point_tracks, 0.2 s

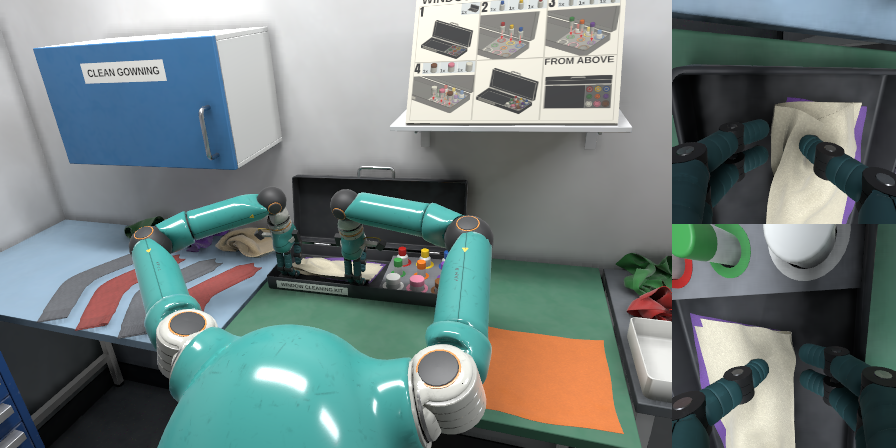R 63 128 1274, 17 73 66, -29 68 -68, 24, tips 0 -21 146, 12 20 147, -12 20 147. L -113 115 1347, 19 73 65, 29 -68 67, 24, tips 0 21 146, 12 -20 147, -12 -20 147. Base. Camera 698, -8 -91 -42
0: (352.3, 239.2, 1.195)
1: (361.3, 265.6, 1.289)
2: (357.0, 278.0, 1.260)
3: (0.000, -0.021, 0.146)
4: (0.012, 0.020, 0.147)
5: (-0.012, 0.020, 0.147)
10: (282.8, 233.4, 1.269)
11: (296.8, 258.8, 1.362)
12: (291.3, 270.3, 1.332)
13: (0.000, 0.021, 0.146)
14: (0.012, -0.020, 0.147)
15: (-0.012, -0.020, 0.147)
base: (0.000, 0.000, 0.000)

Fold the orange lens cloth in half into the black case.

0: (351.8, 235.2, 1.189)
1: (361.1, 261.6, 1.284)
2: (356.2, 275.5, 1.251)
3: (0.000, -0.024, 0.146)
4: (0.012, 0.023, 0.147)
5: (-0.012, 0.023, 0.147)
10: (282.1, 229.6, 1.261)
11: (296.5, 254.8, 1.356)
12: (290.2, 267.8, 1.323)
13: (0.000, 0.024, 0.146)
14: (0.012, -0.023, 0.147)
15: (-0.012, -0.023, 0.147)
